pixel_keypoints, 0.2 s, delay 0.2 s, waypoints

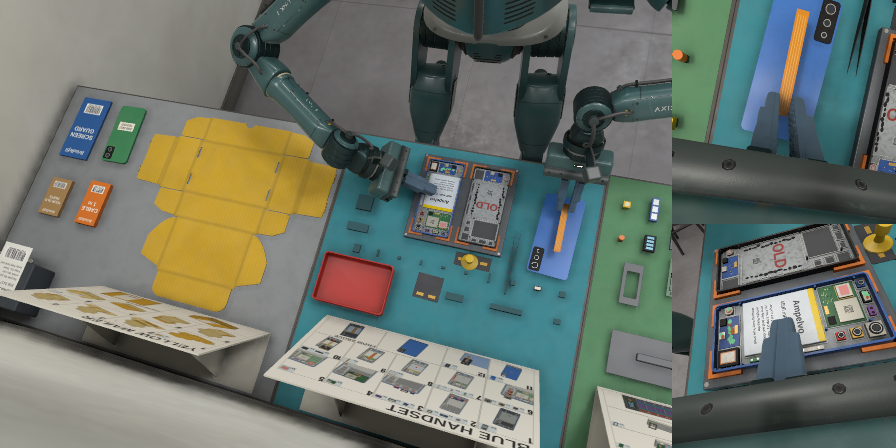R 195 -72 1230, 89 36 27, -28 92 -28, 0. L 445 -38 1140, 4 75 66, -94 -20 28, 11. Base. Camera 1178, -20 -33 -92

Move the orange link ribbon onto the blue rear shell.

R542416507593440509590457508 L743404522722477519735480521 B500500500
